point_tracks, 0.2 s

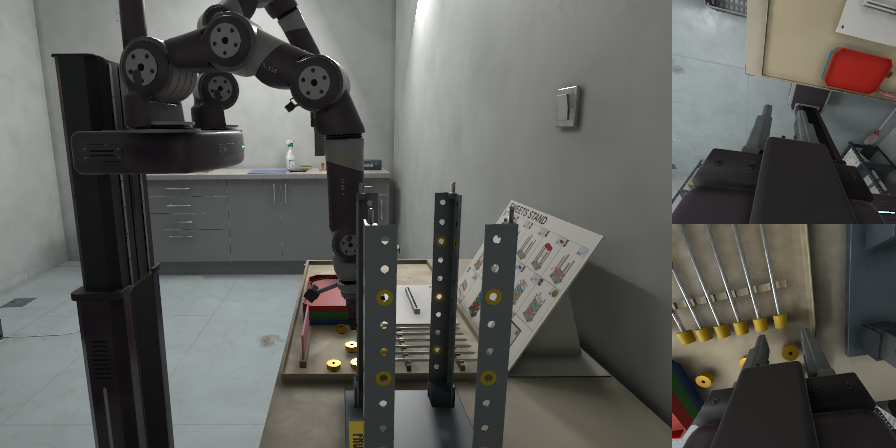R 64 244 848, 18 96 20, -1 20 -98, 47. L -49 -219 1357, 1 98 20, 0 20 -98, 34. Base. Camera 444, -1 -98 -20
0: (357.7, 293.1, 0.824)
1: (367.6, 343.9, 0.881)
2: (370.0, 361.1, 0.815)
10: (318.5, 109.9, 1.333)
11: (318.7, 151.1, 1.330)
12: (319.3, 150.3, 1.383)
base: (0.000, 0.000, 0.000)

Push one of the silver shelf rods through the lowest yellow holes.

0: (361.5, 293.6, 0.825)
1: (371.2, 344.4, 0.881)
2: (373.9, 361.7, 0.816)
10: (318.4, 109.8, 1.333)
11: (318.6, 151.1, 1.330)
12: (319.2, 150.3, 1.383)
